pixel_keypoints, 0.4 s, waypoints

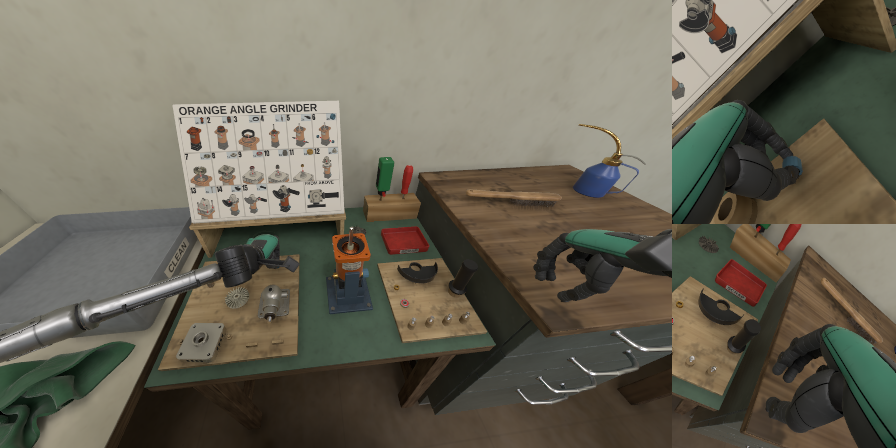R 363 98 373, 0 77 64, -3 -64 77, 24, tips 15 27 125, 24 66 125, 6 66 126, -10 40 66, -22 39 59. L -171 106 642, 1 58 81, -4 81 -58, 0, tips 15 -37 124, 16 -57 125, 7 -44 65, -10 -41 58, -22 -41 52. Base. Head 0 31. Camera 518, 0 -77 -64

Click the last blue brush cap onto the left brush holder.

R775506500727603505709573495t500500500i500500500m500500500l501500500 L428523504439563499441550507t501494498i501505499m500500500r500500500l501501501 B500500500
